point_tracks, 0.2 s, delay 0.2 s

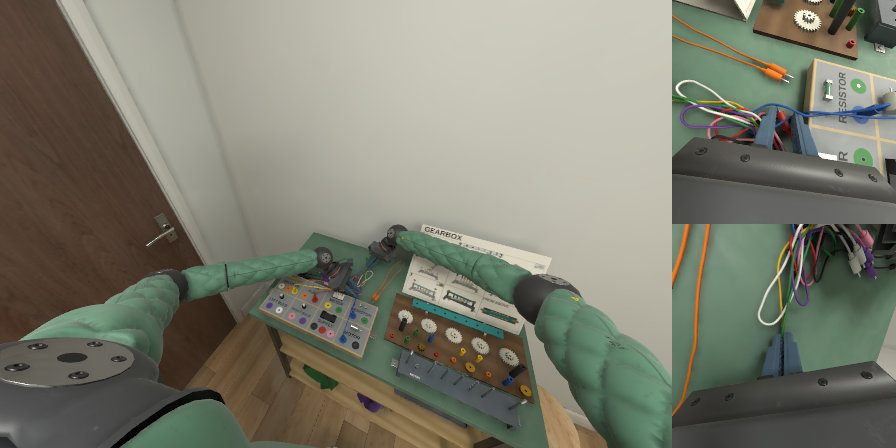R 155 190 1043, -50 69 52, -87 -40 -30, 3. L 81 284 927, 66 73 21, -41 58 -71, 22. Camera 827, 0 -78 -63
0: (383.9, 247.4, 0.981)
1: (370.2, 264.7, 1.046)
2: (366.2, 263.0, 1.040)
10: (335.7, 272.0, 0.901)
11: (352.9, 295.7, 0.912)
12: (356.4, 287.7, 0.941)

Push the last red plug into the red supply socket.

0: (384.0, 247.3, 0.980)
1: (370.0, 264.5, 1.046)
2: (366.5, 263.0, 1.040)
10: (335.8, 272.8, 0.905)
11: (353.3, 295.8, 0.917)
12: (356.2, 289.2, 0.942)
